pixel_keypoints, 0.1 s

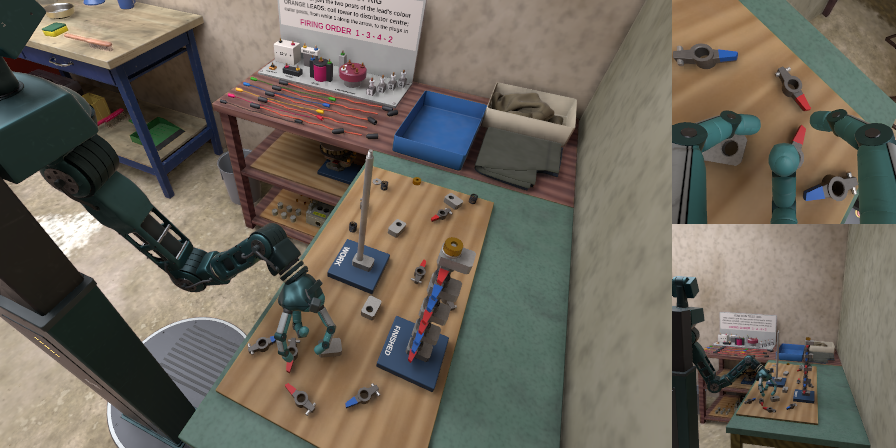R -74 268 810, 0 100 8, -99 -1 13, 47, tips 0 -35 147, 33 19 152, 19 -11 99. Base. Camera 842, 2 -68 -73

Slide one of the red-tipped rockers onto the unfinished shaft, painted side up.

R465628467478716463444708471t500500500i500500501m500500500
